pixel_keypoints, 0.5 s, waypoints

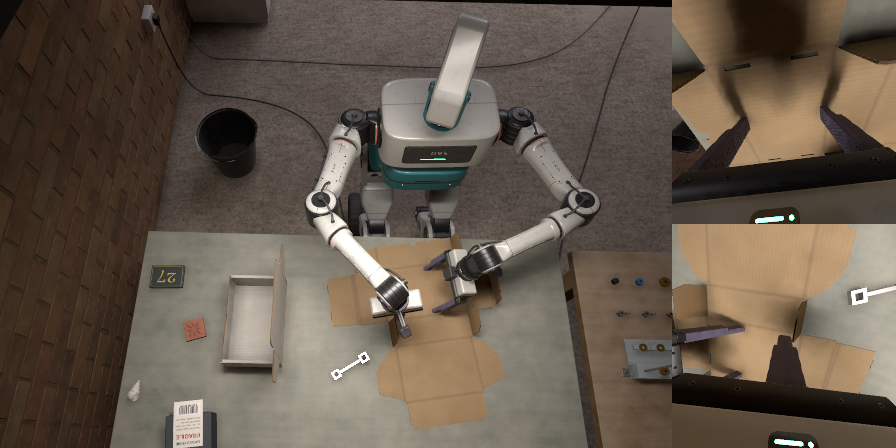R 179 255 1437, 18 36 91, -97 19 12, 0. L 292 195 1547, -38 40 83, 13 92 -38, 120. Base. Camera 1518, 1 -39 -92

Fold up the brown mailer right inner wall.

R515582543528603538506608536 L616578509599630508590564508 B500500500
